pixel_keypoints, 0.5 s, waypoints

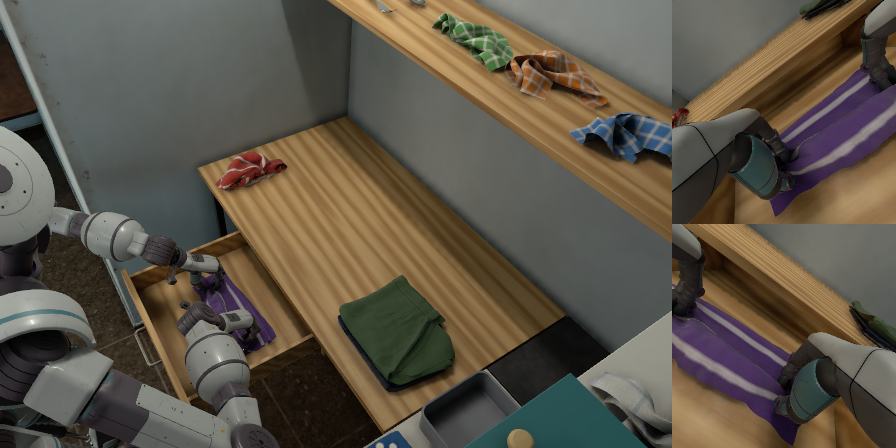R -297 359 1717, -1 70 71, 81 -41 41, 17, tips 21 39 153, 30 76 154, 6 77 154. L -425 211 1858, -2 69 72, -89 33 -33, 16, tips 21 -39 153, 30 -76 155, 6 -76 155. Base. Camera 2212, 2 -70 -71

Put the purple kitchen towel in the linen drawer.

R402636503398676500414663505t500486500i500506500m500506500 L370557502368595500383587503t500508500i500496500m500496500 B500500500
